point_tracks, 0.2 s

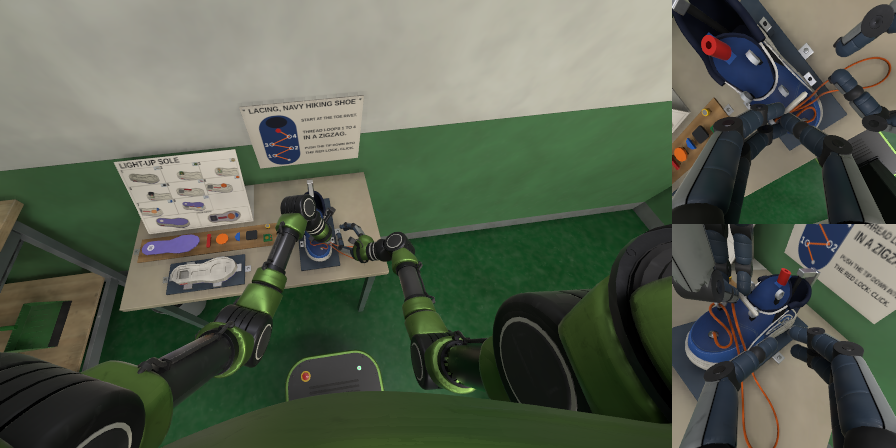R 23 29 995, -58 -45 68, 55 -83 -8, 13, tips 0 -16 146, 12 15 147, -12 14 146. L -61 39 976, -6 17 98, 78 62 -6, 0, tips 0 5 145, 12 -8 147, -12 -1 146. Base. Head -8 60. Camera 1003, 0 -50 -87
0: (363.2, 248.3, 0.914)
1: (338.9, 235.0, 0.997)
2: (344.0, 227.4, 0.994)
3: (0.000, -0.016, 0.146)
4: (0.012, 0.015, 0.147)
5: (-0.012, 0.014, 0.146)
10: (317.7, 229.1, 0.858)
11: (320.0, 235.8, 0.975)
12: (315.6, 232.2, 0.976)
13: (0.000, 0.005, 0.145)
14: (0.012, -0.008, 0.147)
15: (-0.012, -0.001, 0.146)
base: (0.000, 0.000, 0.000)
head: (-0.137, 1.047)

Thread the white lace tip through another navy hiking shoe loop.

0: (362.2, 240.8, 0.915)
1: (336.0, 234.1, 0.998)
2: (340.4, 226.2, 1.002)
4: (0.012, 0.014, 0.147)
5: (-0.012, 0.013, 0.147)
10: (314.3, 227.5, 0.863)
11: (315.0, 235.6, 0.979)
12: (310.5, 232.0, 0.980)
13: (0.000, -0.007, 0.139)
14: (0.012, 0.003, 0.142)
15: (-0.012, 0.006, 0.142)
